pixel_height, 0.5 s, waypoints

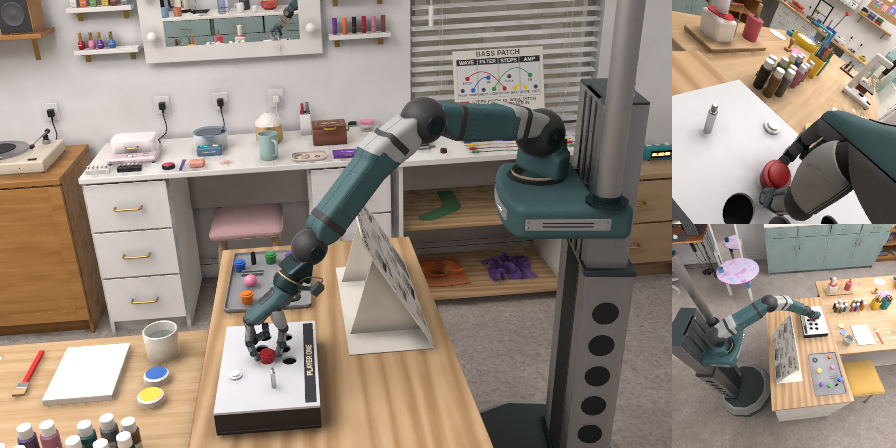R -180 824 1208, 4 98 -17, -97 0 -26, 16, tips 16 25 124, 16 68 125, 7 45 63. Base. Camera 899, -2 41 91, 100 5 0

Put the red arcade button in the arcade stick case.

R267352074500500500507t500495500i501505500m500500500
